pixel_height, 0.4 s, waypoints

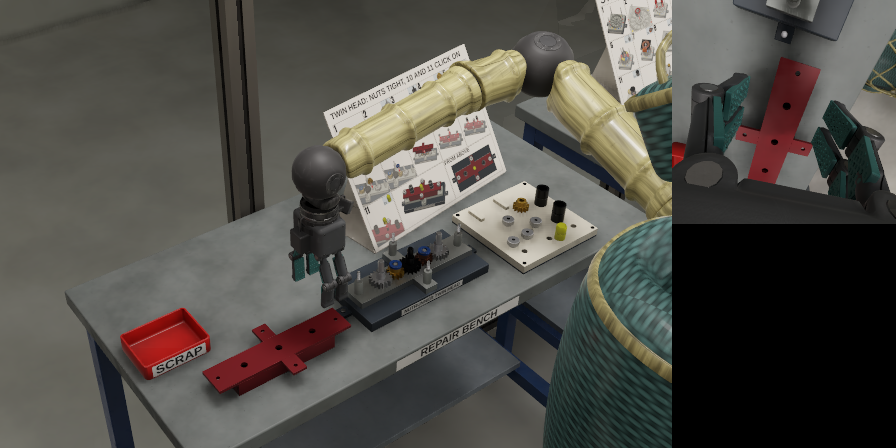R -29 1084 1264, 0 100 1, 59 1 -81, 74. Base. Camera 1211, 0 60 80, 100 0 0

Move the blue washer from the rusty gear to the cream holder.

R382247125500500499500
